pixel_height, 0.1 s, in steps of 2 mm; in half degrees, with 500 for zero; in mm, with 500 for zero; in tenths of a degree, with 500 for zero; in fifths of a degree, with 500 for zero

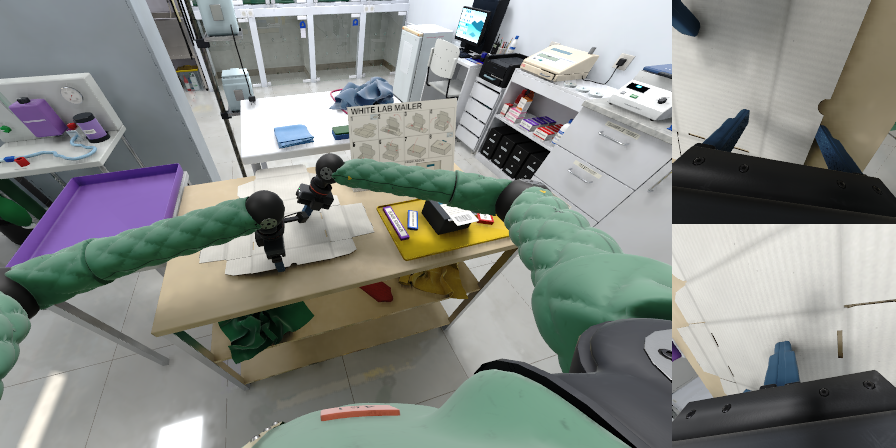R -110 609 590, -45 89 -10, 86 46 21, 0. L -167 595 432, -3 99 15, 22 15 -96, 92. Base. Head -14 47. Camera 1444, 0 74 68, 100 0 0

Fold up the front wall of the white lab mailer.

R303221409500500499501 L276241439505500501498 B500500500
